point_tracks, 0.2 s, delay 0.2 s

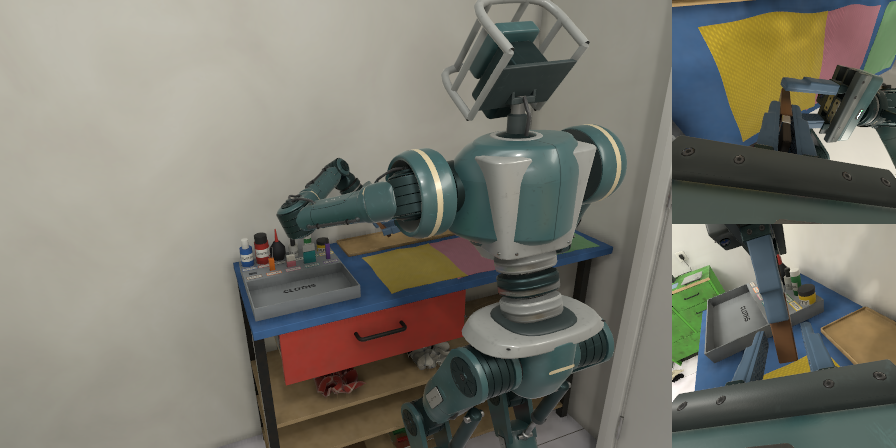R 155 14 1431, -95 29 14, 3 -37 93, 40. L 132 -6 1423, 62 73 28, 78 -57 -25, 11. Base. Camera 685, -6 -93 -37
0: (422.3, 216.2, 1.414)
1: (385.6, 231.3, 1.403)
2: (384.2, 224.0, 1.459)
10: (353.9, 191.9, 1.389)
11: (381.6, 218.0, 1.419)
12: (373.4, 223.8, 1.427)
base: (0.000, 0.000, 0.000)

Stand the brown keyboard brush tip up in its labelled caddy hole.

0: (432.3, 212.8, 1.408)
1: (395.8, 228.9, 1.399)
2: (393.9, 221.5, 1.455)
10: (345.4, 184.9, 1.378)
11: (372.4, 212.8, 1.406)
12: (364.7, 217.8, 1.415)
